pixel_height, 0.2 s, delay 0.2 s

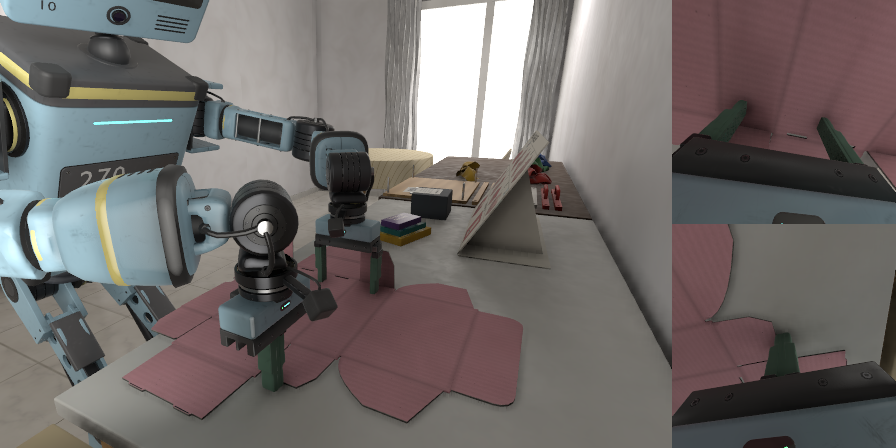R -80 319 390, -1 100 0, -47 -1 -88, 0. L 20 316 658, 0 100 0, -89 0 46, 99. Base. Camera 331, 0 30 96, 100 0 0

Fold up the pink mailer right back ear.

R276368021500500500501 L346284005500500501501 B500500500
